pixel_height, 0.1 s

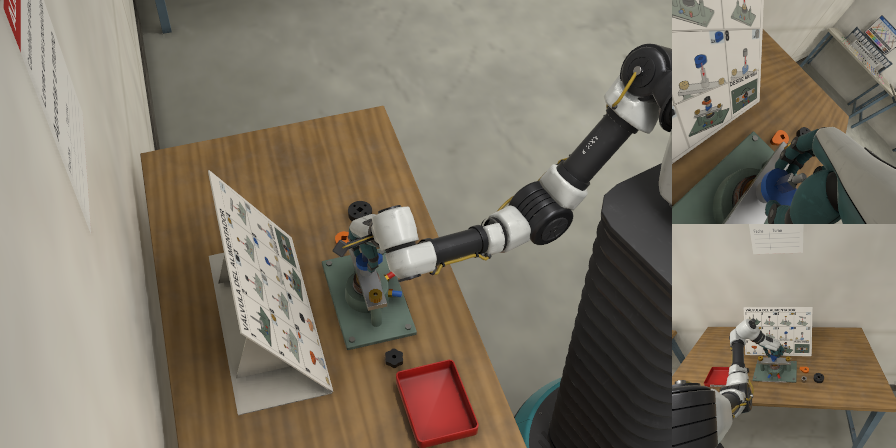R -15 1429 1181, 0 100 0, -41 0 91, 33, tips 15 24 124, 23 71 125, 6 71 125, -10 40 63, -21 39 57. Base. Camera 1562, -4 74 67, 100 5 0

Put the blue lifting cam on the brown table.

R365250157500500500485t502527492i498485497m500487496r500500498l501501499 B500500500
